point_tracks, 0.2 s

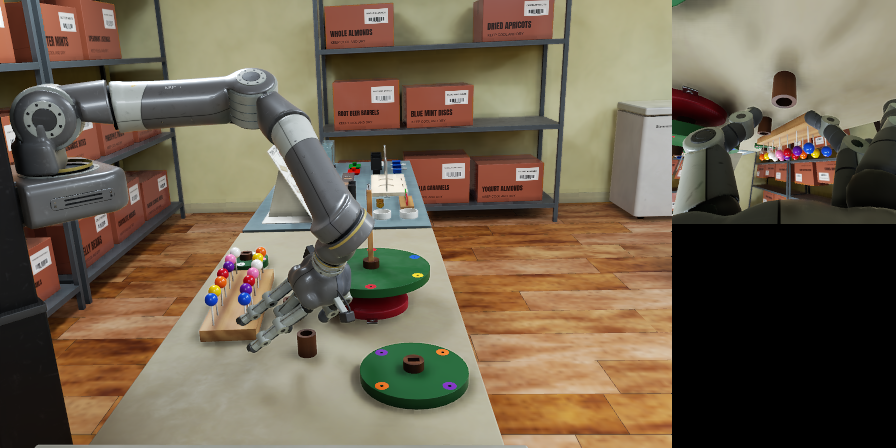R -58 187 1145, -25 67 70, -86 18 -47, 58, tips 0 -42 176, 30 125 157, 0 39 178, -30 123 159. Base. Camera 580, -4 -96 -28
0: (319.5, 281.8, 1.060)
1: (323.0, 313.3, 1.163)
2: (287.6, 323.5, 1.126)
3: (0.000, -0.042, 0.176)
4: (0.030, 0.125, 0.157)
5: (0.000, 0.039, 0.178)
6: (-0.030, 0.123, 0.159)
base: (0.000, 0.000, 0.000)

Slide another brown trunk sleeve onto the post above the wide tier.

0: (319.3, 282.6, 1.061)
1: (322.4, 314.2, 1.163)
2: (287.9, 324.0, 1.127)
3: (0.000, -0.039, 0.176)
4: (0.030, 0.125, 0.156)
5: (0.000, 0.037, 0.178)
6: (-0.030, 0.126, 0.156)
